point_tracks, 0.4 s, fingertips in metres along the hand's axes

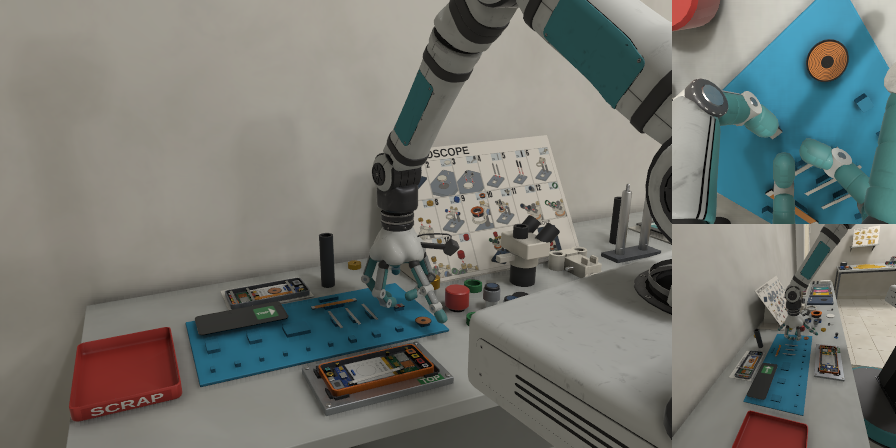R 118 146 1067, 5 95 30, -97 12 -23, 26, tips 0 -21 133, 112 -37 129, 12 17 133, -12 17 133, -113 -37 129. Base. Camera 501, -4 -95 -31
0: (396.7, 240.6, 1.031)
1: (408.9, 298.6, 1.072)
2: (386.0, 302.2, 1.062)
3 thumb: (0.000, -0.021, 0.133)
4 index: (0.112, -0.037, 0.129)
5 middle: (0.012, 0.017, 0.133)
6 ring: (-0.012, 0.017, 0.133)
7 little: (-0.113, -0.037, 0.129)
base: (0.000, 0.000, 0.000)

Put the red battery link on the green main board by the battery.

0: (397.0, 245.8, 1.045)
1: (408.5, 302.6, 1.089)
2: (386.6, 306.9, 1.075)
4 index: (0.113, -0.037, 0.129)
5 middle: (0.012, 0.017, 0.132)
